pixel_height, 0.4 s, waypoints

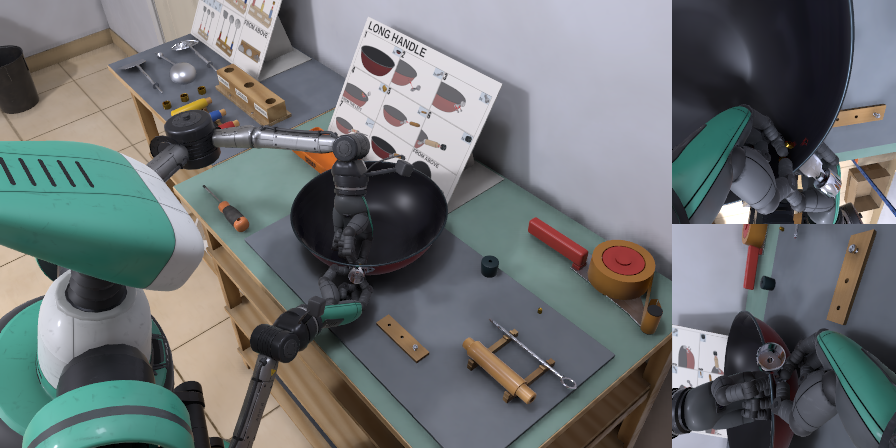R -44 870 813, 14 -8 99, 82 57 -7, 0, tips 17 36 107, 19 55 108, 7 45 62, -11 43 56, -22 42 51. L -43 869 812, -26 37 -89, -21 -92 -32, 0, tips 18 -35 106, 19 -54 108, 7 -44 64, -10 -41 58, -22 -41 52. Base. Camera 952, -5 68 73, 100 8 0

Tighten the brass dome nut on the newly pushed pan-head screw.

R349268081499500501501t502508495i502491495m500500500r501500501l501500500 L350267082496507481500t500493497i501506496m500499499r499498498l500500500 B500500500
